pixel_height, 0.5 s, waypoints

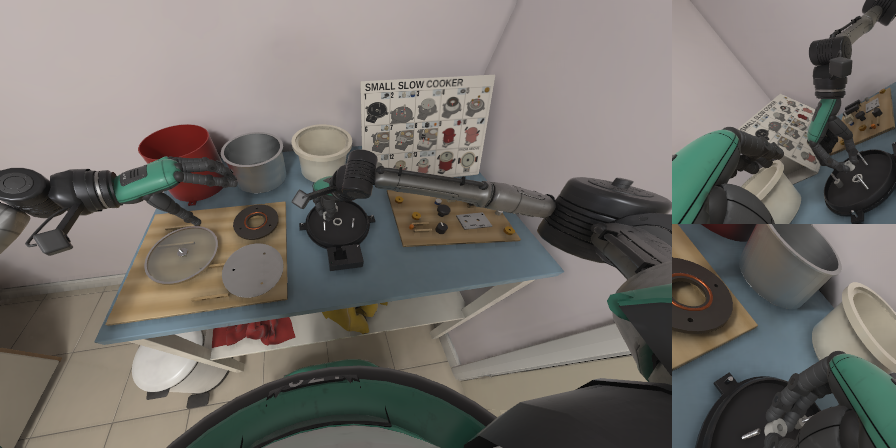R -20 437 378, 0 100 0, -48 1 88, 6, tips 16 36 124, 24 57 125, 7 58 125, -10 42 56, -22 41 51. L -242 323 309, 52 81 28, -71 59 -38, 96, tips 15 12 123, 21 -106 124, 4 -106 125, -13 -107 122, -28 -104 102. Base. Head -9 48. Camera 514, 1 79 62, 100 -1 0

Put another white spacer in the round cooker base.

R322213078500499500494t502513495i498492497m500494497r500499501l500500500 L211200193 B500500500
